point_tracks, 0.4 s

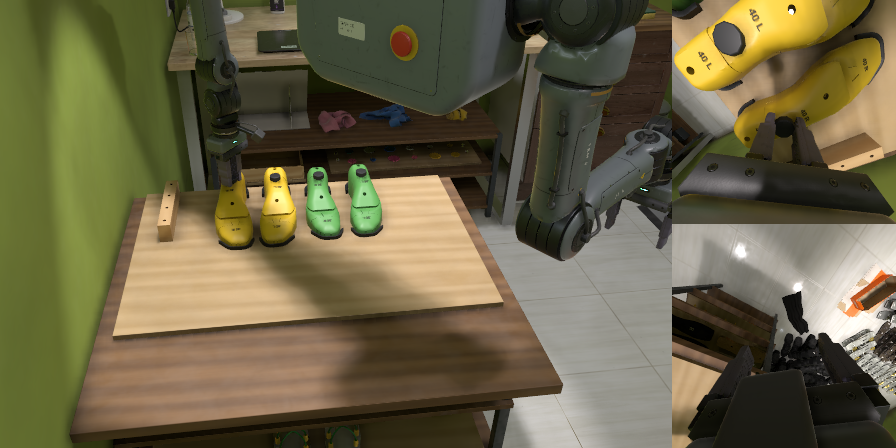R 608 14 1293, 1 83 55, 73 37 -57, 94. L -263 -115 1600, 1 83 55, -53 47 -71, 26. Base. Camera 892, -1 -83 -55
0: (650.6, 178.3, 1.227)
1: (607.4, 219.6, 1.326)
2: (663.7, 240.9, 1.260)
10: (225.3, 133.5, 1.534)
11: (224.3, 181.1, 1.584)
12: (236.2, 173.3, 1.616)
base: (0.000, 0.000, 0.000)

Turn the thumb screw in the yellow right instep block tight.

0: (650.4, 178.4, 1.227)
1: (607.3, 219.6, 1.326)
2: (663.5, 241.0, 1.260)
10: (225.0, 133.6, 1.534)
11: (222.0, 182.4, 1.578)
12: (237.7, 172.1, 1.622)
